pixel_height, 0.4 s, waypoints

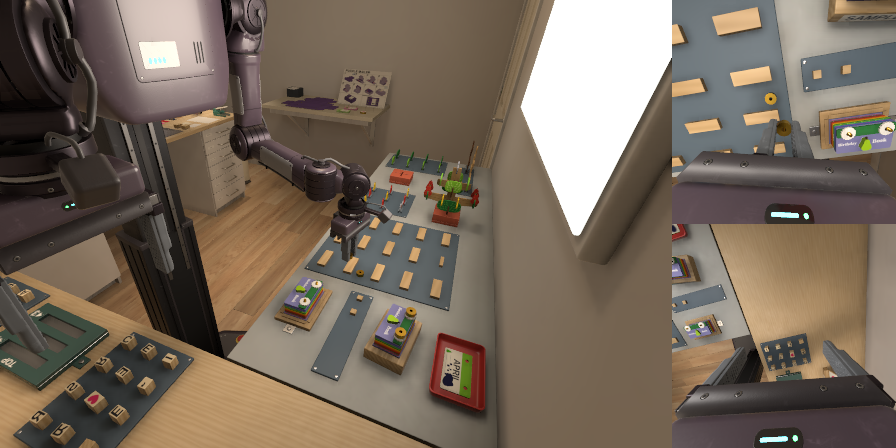R -216 230 231, 0 100 0, -51 0 -86, 110. L 51 513 680, 0 100 0, -59 0 -81, 20. Base. Camera 595, 2 53 85, 100 -3 0

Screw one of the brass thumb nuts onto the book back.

R105293364500500500500 L321270080500538500493 B500500500
